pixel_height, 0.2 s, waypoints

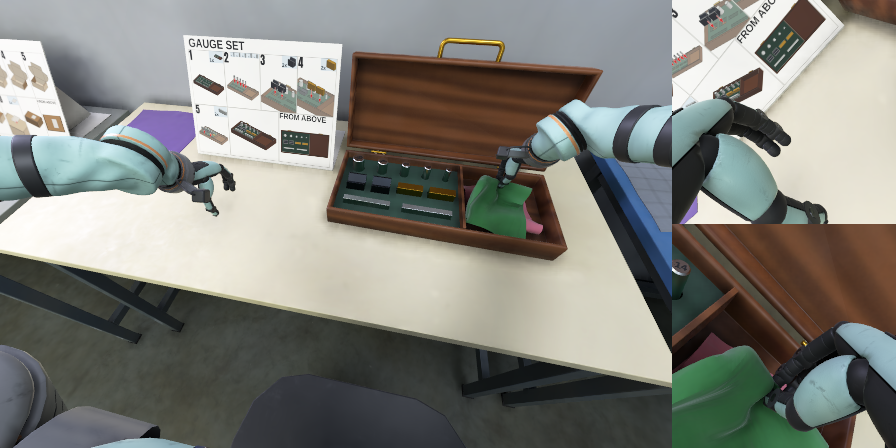R 373 447 441, -3 99 -13, 27 14 95, 0, tips 13 36 102, 16 48 105, 2 46 104. L -245 402 369, 0 100 0, -20 0 -98, 56, tips 13 -5 104, 18 -74 105, 3 -74 105. Base. Head 11 46. Camera 515, -2 80 60, 100 3 0

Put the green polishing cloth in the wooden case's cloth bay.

R500183060501500500500t503524487i500480490m502492496 L222197113501500500501t500500500i500500500m500500500 B500499500 E497500
